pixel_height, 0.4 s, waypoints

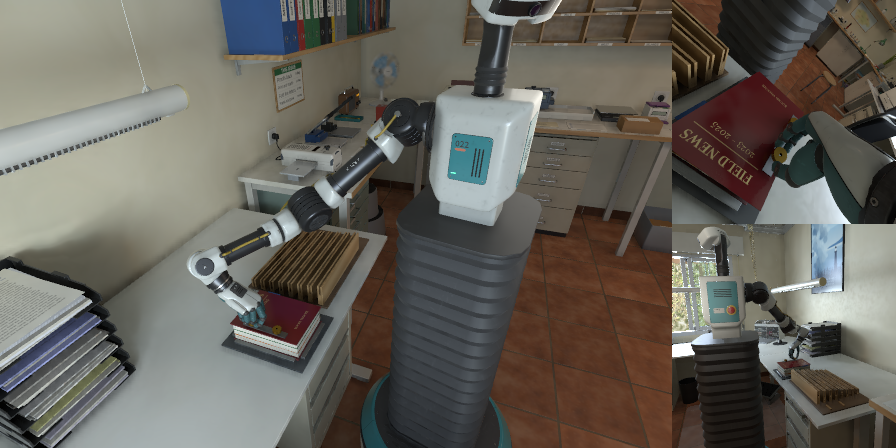R -266 767 770, 0 100 0, 96 0 -28, 19, tips 15 28 124, 24 62 126, 6 62 125, -10 40 65, -22 39 59. Base. Camera 864, -2 51 86, 100 4 0

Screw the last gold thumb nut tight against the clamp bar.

R251319096500562501483t502522493i498487496m499490496r500500495l501501496 B500500500
